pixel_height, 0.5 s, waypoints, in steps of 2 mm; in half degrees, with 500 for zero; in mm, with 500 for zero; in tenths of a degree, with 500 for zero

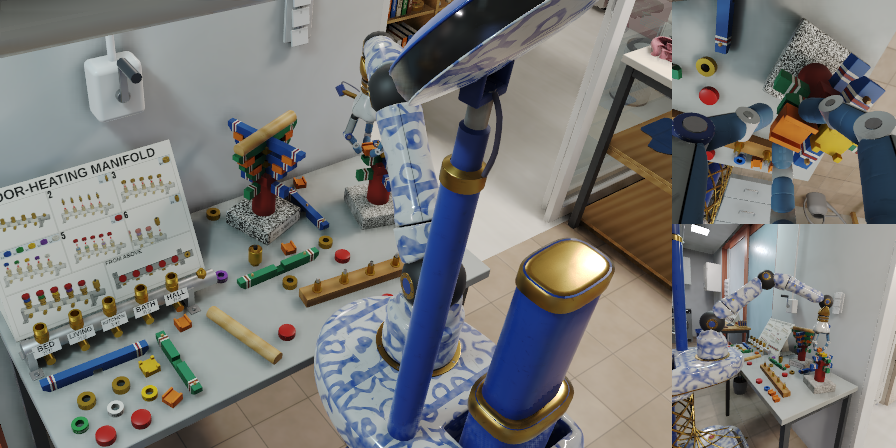R 160 1018 1496, 0 100 -3, 93 1 36, 26, tips 0 -18 145, 20 10 146, -20 10 146. Base. Camera 1964, 6 64 76, 100 -9 0

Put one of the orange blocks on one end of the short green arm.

R365147470500501498485t500500500i495499499m504499499 B500500500
